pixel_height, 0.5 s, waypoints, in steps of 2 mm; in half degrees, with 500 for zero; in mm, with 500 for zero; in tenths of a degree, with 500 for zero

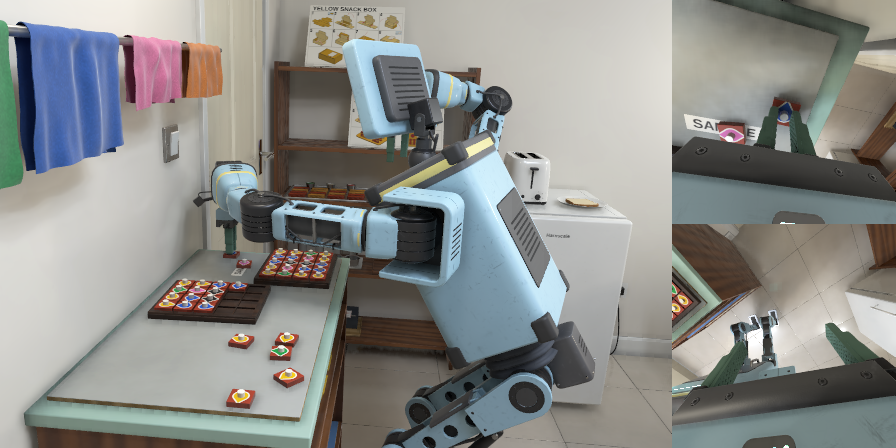R 194 259 1730, 0 100 0, 43 0 90, 110. L -276 497 1514, 0 100 0, 11 0 99, 18. Base. Camera 1392, 1 27 96, 100 -3 0

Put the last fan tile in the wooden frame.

L230249445500500500482 B500500500
